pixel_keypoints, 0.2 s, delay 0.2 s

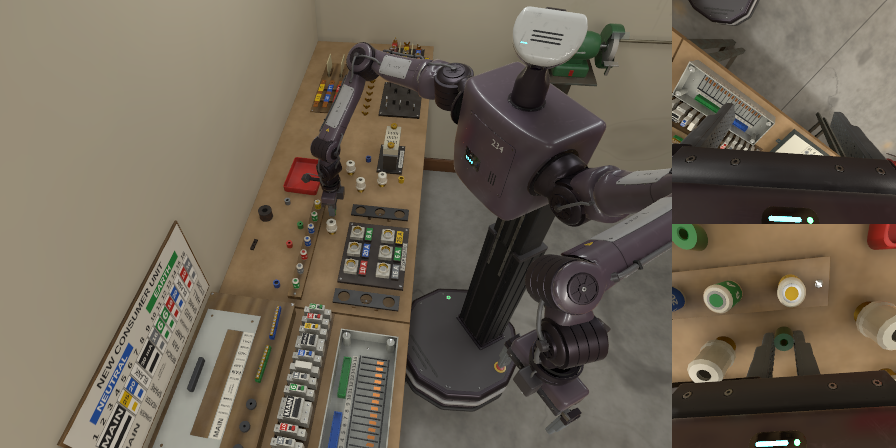R -11 -50 1625, 5 64 77, 18 -76 62, 21. L 322 283 756, 5 63 77, 43 69 -59, 110. Base. Camera 1249, -5 -63 -77

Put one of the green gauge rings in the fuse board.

R503444465504485469505476465 L712707500717804500665700500 B500500500
